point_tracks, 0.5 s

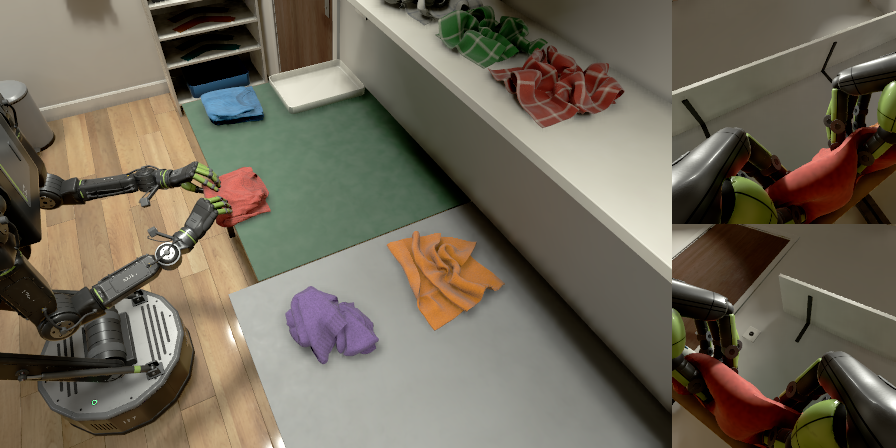R -343 -56 1341, 50 -24 83, 27 -87 -42, 5, tips 17 31 126, 25 52 126, 6 52 127, -13 48 122, -28 49 109. L -378 -111 1391, 87 38 31, -48 54 69, 8, tips 17 -30 125, 23 -53 126, 3 -53 127, -13 -49 123, -27 -49 109. Base. Camera 1803, 0 -65 -76
0: (190.3, 213.5, 1.241)
1: (220.3, 208.2, 1.346)
2: (221.7, 200.8, 1.336)
3: (0.017, 0.031, 0.126)
4: (0.025, 0.052, 0.126)
5: (0.006, 0.052, 0.127)
6: (-0.013, 0.048, 0.122)
7: (-0.028, 0.049, 0.109)
10: (175.8, 171.5, 1.354)
11: (212.4, 190.1, 1.400)
12: (215.0, 184.8, 1.381)
13: (0.017, -0.030, 0.125)
14: (0.023, -0.053, 0.126)
15: (0.003, -0.053, 0.127)
16: (-0.013, -0.049, 0.123)
17: (-0.027, -0.049, 0.109)
base: (0.000, 0.000, 0.000)

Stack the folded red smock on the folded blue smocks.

0: (190.1, 207.1, 1.227)
1: (220.0, 203.3, 1.333)
2: (221.3, 197.2, 1.326)
3: (0.018, 0.064, 0.113)
4: (0.020, 0.036, 0.119)
5: (0.005, 0.040, 0.121)
6: (-0.012, 0.048, 0.122)
7: (-0.028, 0.050, 0.109)
10: (175.7, 166.4, 1.337)
11: (212.5, 185.5, 1.385)
12: (214.6, 181.8, 1.371)
13: (0.018, -0.060, 0.113)
14: (0.019, -0.034, 0.118)
15: (0.004, -0.041, 0.122)
16: (-0.013, -0.048, 0.122)
